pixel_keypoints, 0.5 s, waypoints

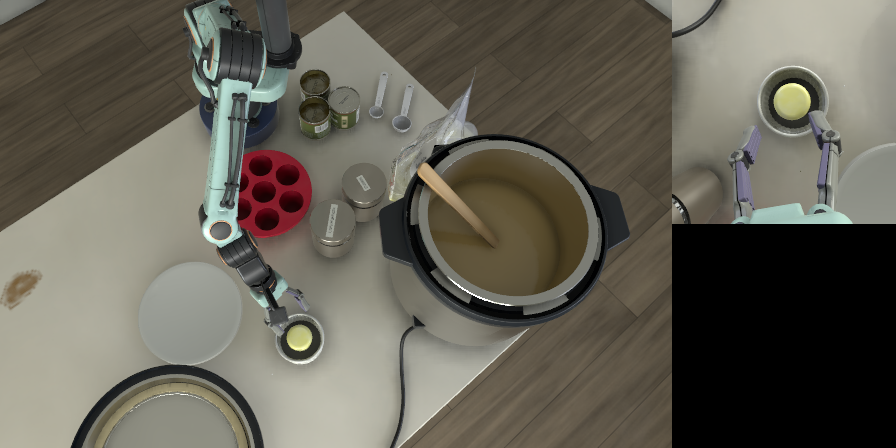R -80 159 892, 32 62 72, -72 65 -25, 49. Camera 988, -1 -36 -93

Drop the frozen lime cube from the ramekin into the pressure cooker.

R429605533
